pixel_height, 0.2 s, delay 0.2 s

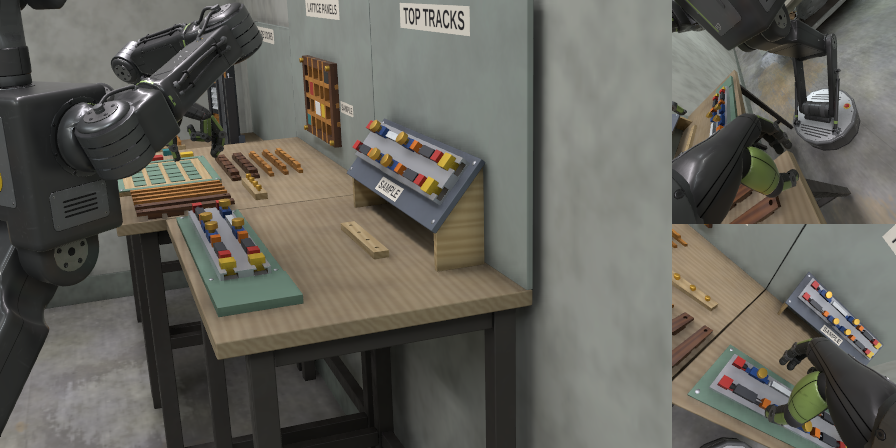R -312 344 1768, 0 100 0, 96 0 27, 62, tips 15 9 125, 24 85 126, 6 85 125, -10 40 66, -22 40 59. L -557 451 1909, 0 100 0, -20 0 98, 30, tips 15 -24 124, 24 -69 125, 6 -70 125, -10 -40 66, -21 -39 60. Base. Camera 516, -2 28 96, 100 6 0

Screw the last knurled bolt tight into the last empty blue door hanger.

done
